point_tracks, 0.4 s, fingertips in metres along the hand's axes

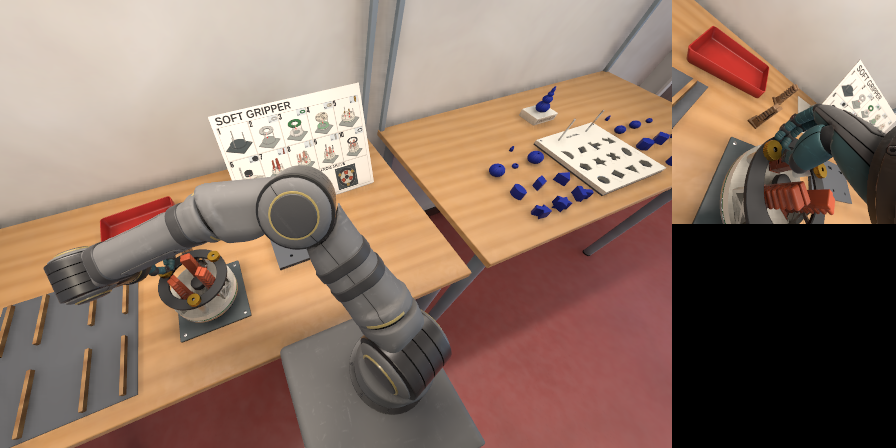R -359 94 592, 0 59 81, -4 -81 59, 1, tips 2 39 97, 19 55 104, 6 50 103. Base. Camera 663, 0 -59 -80
0: (132.4, 236.3, 0.495)
1: (163.8, 271.7, 0.586)
2: (166.9, 262.9, 0.598)
3 thumb: (0.002, 0.039, 0.097)
4 index: (0.019, 0.055, 0.104)
5 middle: (0.006, 0.050, 0.103)
base: (0.000, 0.000, 0.000)

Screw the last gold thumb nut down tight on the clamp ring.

0: (130.6, 239.0, 0.493)
1: (159.5, 282.4, 0.573)
2: (167.9, 258.3, 0.607)
3 thumb: (0.013, 0.008, 0.105)
4 index: (0.019, 0.060, 0.105)
5 middle: (0.006, 0.058, 0.105)
